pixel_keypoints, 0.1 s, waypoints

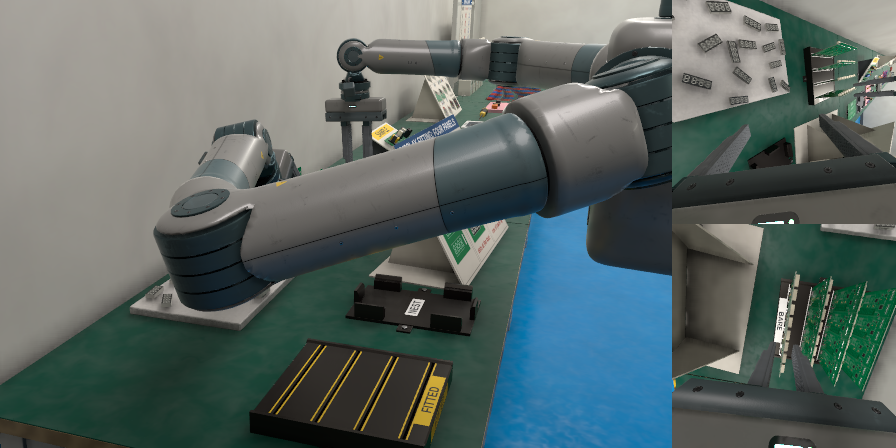R 51 -118 1583, 5 96 28, -95 -4 31, 30. L -77 14 1209, 22 47 86, 23 -88 43, 128. Base. Camera 516, 1 -95 -30

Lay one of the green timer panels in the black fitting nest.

R518357504531434504510434504 L435458501465456501444568500 B500500500
